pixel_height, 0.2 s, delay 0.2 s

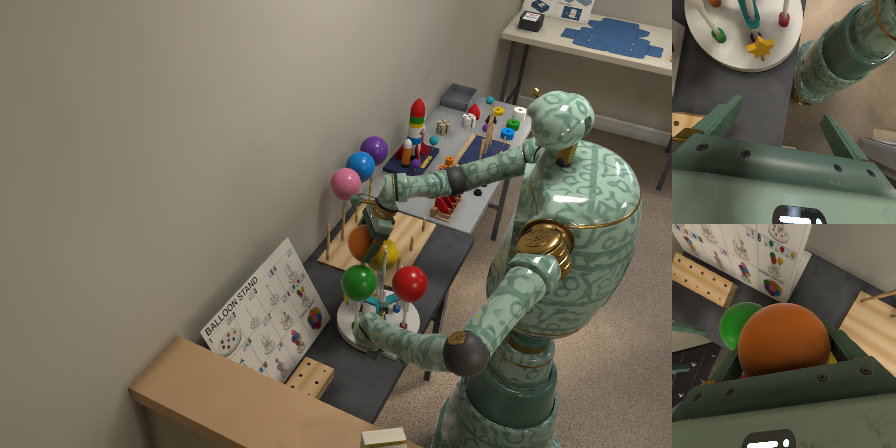R 121 1212 1424, -37 93 -7, -22 -2 97, 97. L 179 1355 1159, 24 87 43, 87 0 -49, 110. Base. Camera 1497, 2 62 78, 100 -4 0

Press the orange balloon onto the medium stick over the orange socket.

R361245285500501500513 L383352142500500500500 B500500500
